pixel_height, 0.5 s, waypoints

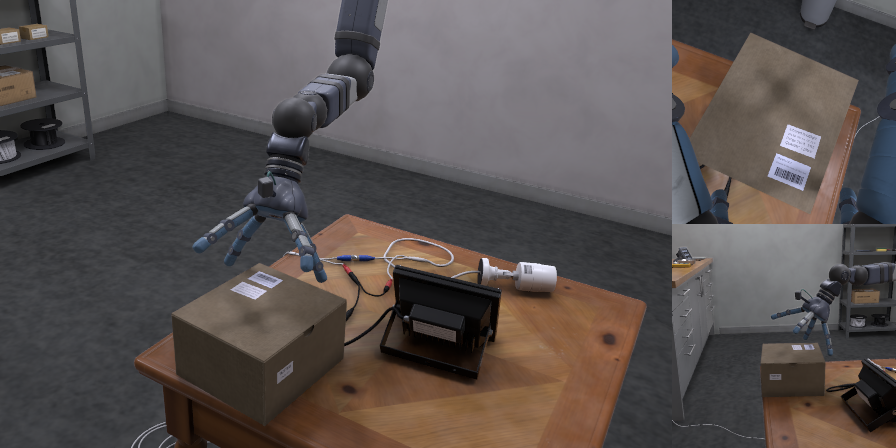R -92 519 881, -15 81 -56, -60 37 71, 150, tips 0 -112 127, 115 0 129, 0 112 130, -115 0 129. Camera 678, 2 44 90, 100 -4 0

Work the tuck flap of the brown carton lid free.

R272295121518507530500t500499499i501500500m500502498r499500500
